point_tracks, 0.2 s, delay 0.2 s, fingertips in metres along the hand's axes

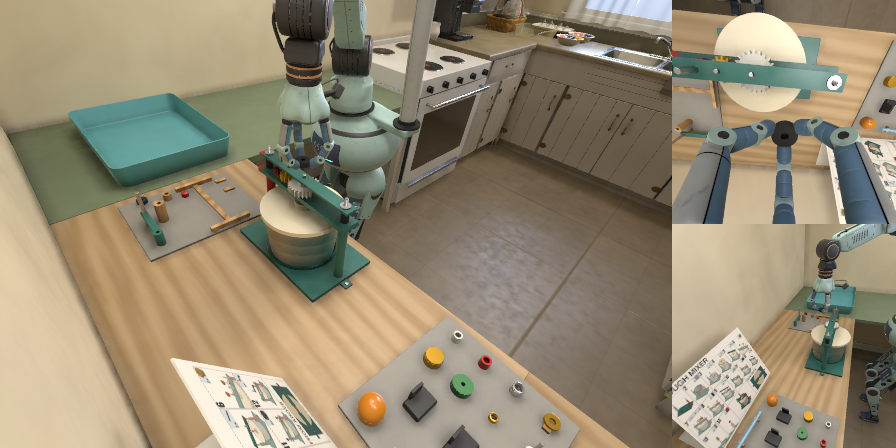R -66 -128 670, -8 76 65, 31 64 -71, 23, tips 0 -19 146, 18 11 146, -16 9 146. Base. Camera 661, 7 -76 -64
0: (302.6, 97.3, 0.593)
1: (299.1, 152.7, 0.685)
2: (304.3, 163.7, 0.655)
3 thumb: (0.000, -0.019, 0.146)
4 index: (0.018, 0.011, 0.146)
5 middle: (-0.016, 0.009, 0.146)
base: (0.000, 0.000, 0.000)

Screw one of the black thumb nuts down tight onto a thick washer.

0: (348.4, 111.9, 0.579)
1: (340.5, 168.4, 0.667)
2: (344.0, 176.3, 0.646)
3 thumb: (0.000, -0.005, 0.139)
4 index: (0.001, 0.000, 0.136)
5 middle: (0.001, -0.001, 0.137)
